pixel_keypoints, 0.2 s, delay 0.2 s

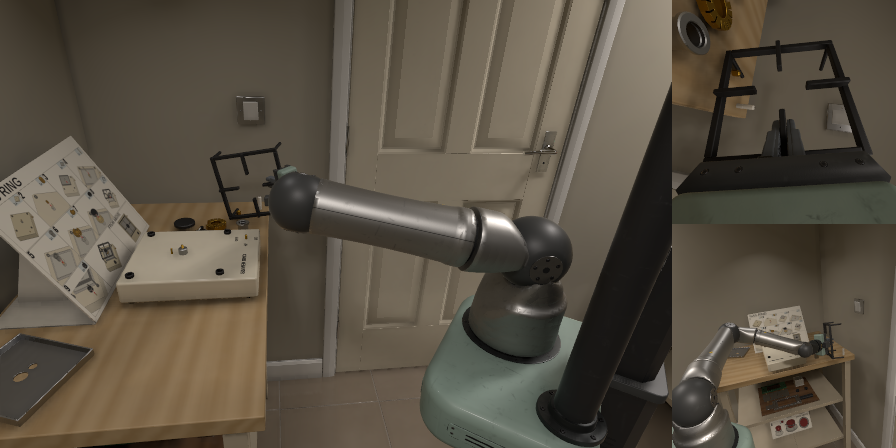R -182 -119 1225, -60 -24 76, -18 -89 -42, 8. Base. Camera 582, 4 -89 -45

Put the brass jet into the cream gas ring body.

R455436467432434468431423472
